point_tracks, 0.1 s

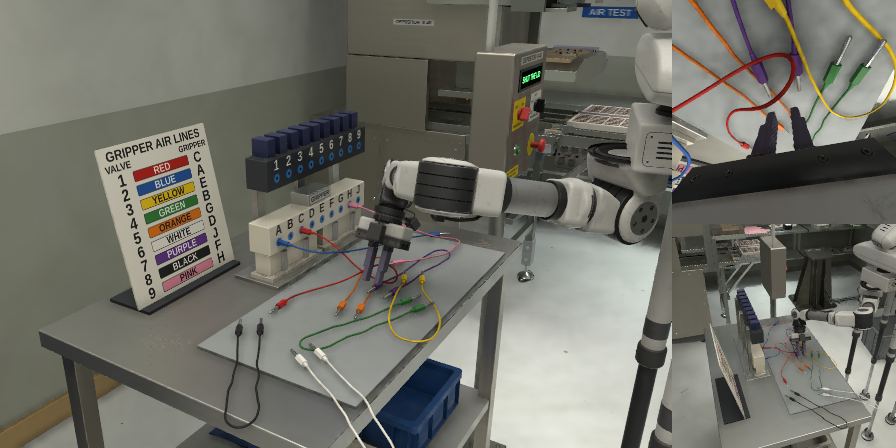R 79 114 1372, -25 97 1, 81 22 -55, 20. Base. Camera 652, 0 -93 -35
0: (386.1, 221.8, 1.371)
1: (364.2, 273.6, 1.383)
2: (379.7, 278.4, 1.361)
base: (0.000, 0.000, 0.000)

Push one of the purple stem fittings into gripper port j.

0: (384.3, 229.3, 1.398)
1: (362.7, 280.0, 1.411)
2: (377.9, 284.9, 1.389)
